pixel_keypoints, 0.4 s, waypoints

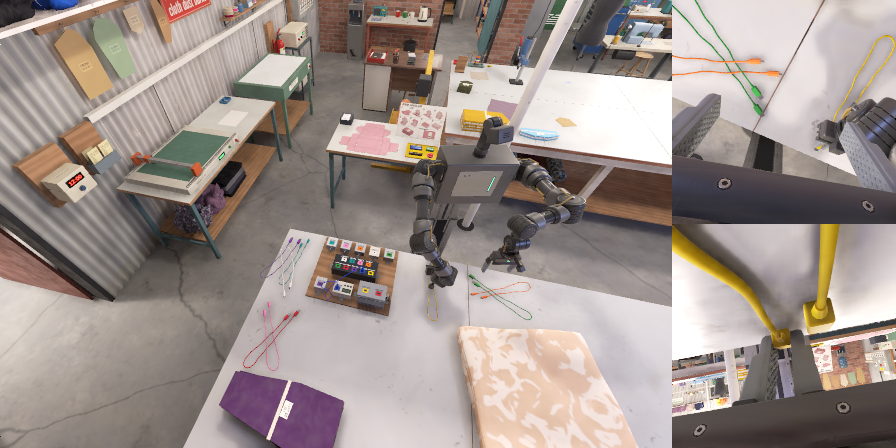R 581 248 1763, 14 -21 97, -99 -12 12, 14. L 751 213 1375, 1 66 75, -100 1 1, 110. Base. Camera 2391, -1 -66 -75

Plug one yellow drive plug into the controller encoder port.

R593547429597538427594538429 L669544500 B500500500
